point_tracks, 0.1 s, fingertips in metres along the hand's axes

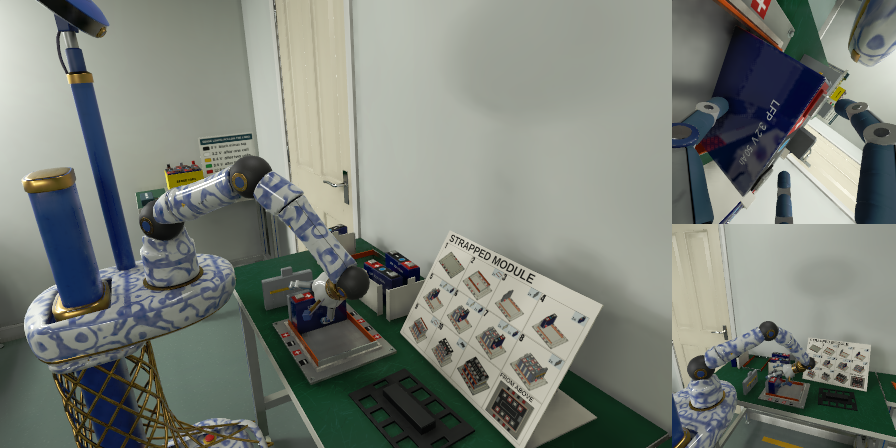R -52 189 1159, -35 24 90, -27 -95 14, 128, tips 0 -75 145, 61 35 147, -61 35 147. Base. Camera 665, -6 -94 -34
0: (331.1, 287.9, 1.050)
1: (323.0, 318.9, 1.148)
2: (308.9, 266.1, 1.170)
3 thumb: (0.000, -0.075, 0.145)
4 index: (0.061, 0.035, 0.147)
5 middle: (-0.061, 0.035, 0.147)
base: (0.000, 0.000, 0.000)

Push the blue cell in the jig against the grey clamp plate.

0: (330.7, 288.1, 1.053)
1: (322.0, 317.3, 1.152)
2: (308.7, 266.7, 1.171)
3 thumb: (0.000, -0.068, 0.147)
4 index: (0.059, 0.035, 0.147)
5 middle: (-0.060, 0.035, 0.147)
